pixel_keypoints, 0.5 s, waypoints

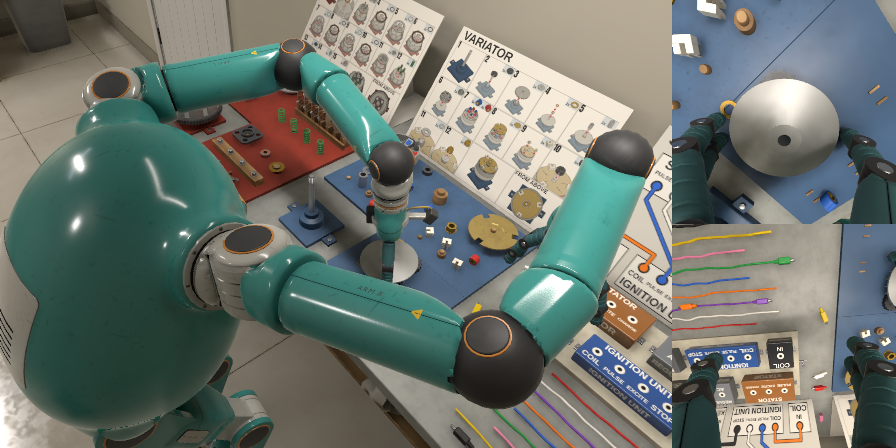R 328 88 798, -4 70 71, -60 -58 55, 126, tips 0 -75 146, 12 74 147, -12 74 147. L 102 67 1020, 5 70 71, -12 71 -69, 122, tips 0 70 145, 12 -69 147, -12 -68 147. Base. Camera 1644, 4 -70 -71

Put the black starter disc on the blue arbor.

L553483501550589506553514496t500495500i500508500m500509500 B500500500
